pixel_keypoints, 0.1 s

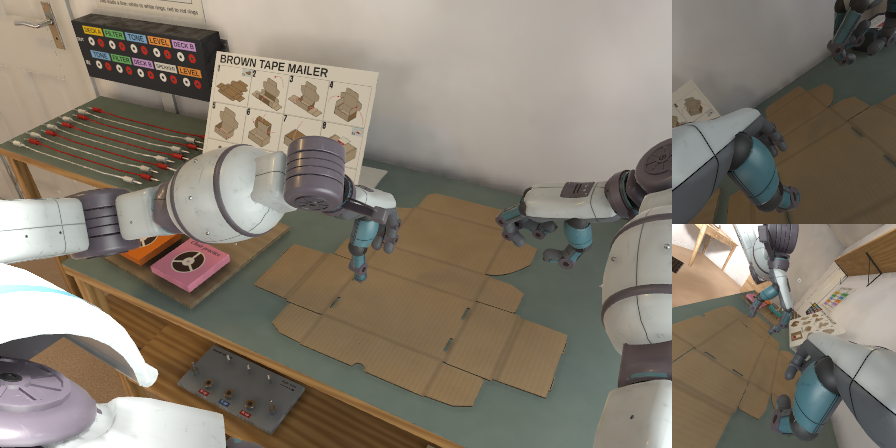R 316 42 904, -4 63 78, -82 -47 33, 16, tips 24 33 133, 26 84 135, 8 54 93. L 63 56 961, 6 81 59, -52 53 -67, 65, tips 22 -15 153, 30 -101 155, 6 -101 154. Base. Camera 710, -6 -80 -59

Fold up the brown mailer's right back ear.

R715459506698537509679524506t500500500i500499501m500500500 L534460500523570498548526502t500500500i500500500m500501500 B500500500
